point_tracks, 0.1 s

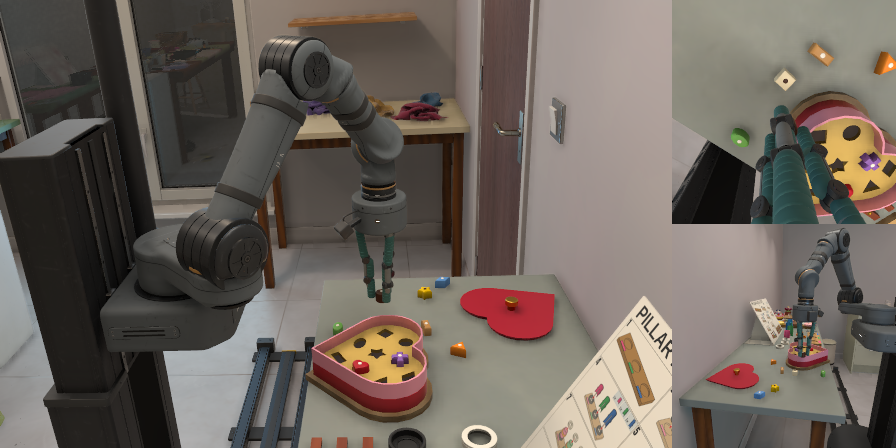R 89 130 1244, 6 92 39, 99 0 -14, 24. Base. Camera 696, -6 -92 -38
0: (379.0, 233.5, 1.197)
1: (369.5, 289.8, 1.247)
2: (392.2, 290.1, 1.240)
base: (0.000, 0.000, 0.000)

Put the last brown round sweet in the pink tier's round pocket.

0: (390.3, 243.4, 1.151)
1: (381.0, 301.6, 1.200)
2: (402.6, 302.0, 1.194)
